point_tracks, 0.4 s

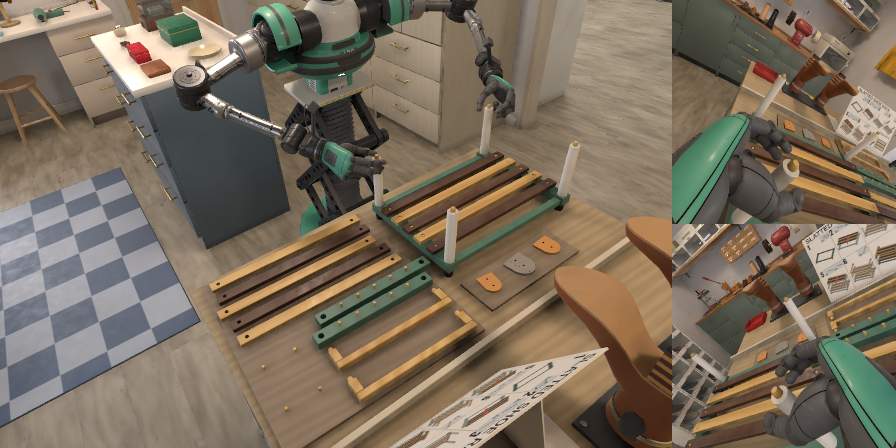R 104 -167 1169, 93 2 36, 27 62 -74, 42, tips 15 18 124, 24 76 126, 6 75 125, -10 40 66, -22 39 60. L 446 -331 1312, -57 77 -28, -76 -36 54, 42, tips 15 -18 124, 23 -75 125, 6 -75 125, -10 -40 66, -21 -39 60. Base. Camera 839, -11 -76 -65
0: (331.7, 155.2, 1.127)
1: (371.2, 152.4, 1.192)
2: (379.3, 164.7, 1.146)
3: (0.015, 0.018, 0.124)
4: (0.024, 0.076, 0.126)
5: (0.006, 0.075, 0.125)
6: (-0.010, 0.040, 0.066)
7: (-0.022, 0.039, 0.060)
10: (507.7, 80.6, 1.345)
11: (478.6, 106.5, 1.329)
12: (498.8, 111.3, 1.295)
13: (0.015, -0.018, 0.124)
14: (0.023, -0.075, 0.125)
15: (0.006, -0.075, 0.125)
16: (-0.010, -0.040, 0.066)
17: (-0.021, -0.039, 0.060)
base: (0.000, 0.000, 0.000)

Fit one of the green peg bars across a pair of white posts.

0: (340.3, 135.6, 1.082)
1: (369.6, 145.8, 1.178)
2: (381.5, 156.7, 1.134)
7: (-0.021, 0.039, 0.059)
10: (513.2, 65.4, 1.286)
11: (480.7, 99.1, 1.317)
12: (498.8, 105.4, 1.278)
14: (0.023, -0.076, 0.125)
15: (0.006, -0.076, 0.125)
16: (-0.010, -0.040, 0.065)
